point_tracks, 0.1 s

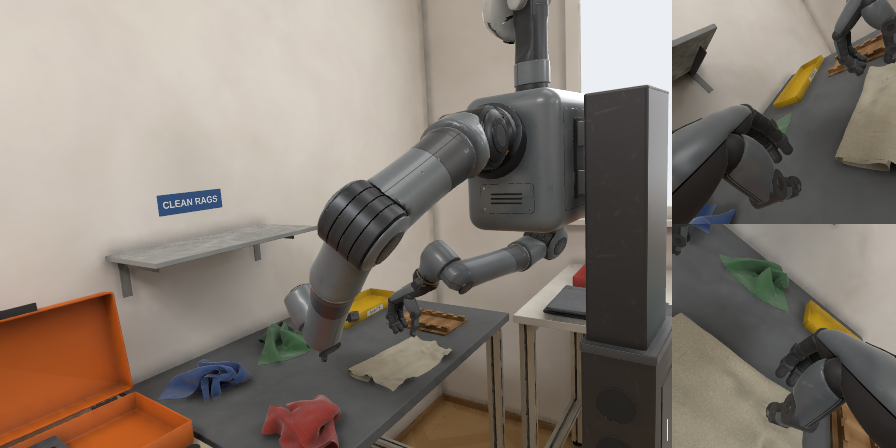R 177 270 1174, 8 99 14, -69 -5 72, 31, tips 17 22 124, 26 70 125, 6 70 125, -15 70 121. L -29 286 1048, 9 90 42, 7 41 -91, 28, tips 17 -24 123, 26 -69 124, 6 -69 125, -15 -69 121. Base. Camera 502, -8 -99 -13
0: (401.1, 282.8, 1.157)
1: (411.9, 330.2, 1.155)
2: (396.1, 326.0, 1.192)
3: (0.017, 0.022, 0.124)
4: (0.026, 0.070, 0.125)
5: (0.006, 0.070, 0.125)
6: (-0.015, 0.070, 0.121)
10: (316.9, 304.1, 0.998)
11: (322.8, 354.5, 1.027)
12: (321.9, 340.7, 1.070)
13: (0.017, -0.024, 0.123)
14: (0.026, -0.069, 0.124)
15: (0.006, -0.069, 0.125)
16: (-0.015, -0.069, 0.121)
base: (0.000, 0.000, 0.000)

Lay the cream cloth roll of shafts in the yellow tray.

0: (408.9, 280.4, 1.171)
1: (418.2, 326.7, 1.173)
2: (405.2, 323.3, 1.203)
3: (0.018, 0.030, 0.123)
4: (0.026, 0.065, 0.124)
5: (0.006, 0.067, 0.124)
6: (-0.015, 0.069, 0.121)
10: (324.4, 301.3, 1.004)
11: (329.7, 352.7, 1.027)
12: (326.6, 339.9, 1.071)
14: (0.025, -0.069, 0.124)
16: (-0.014, -0.069, 0.121)
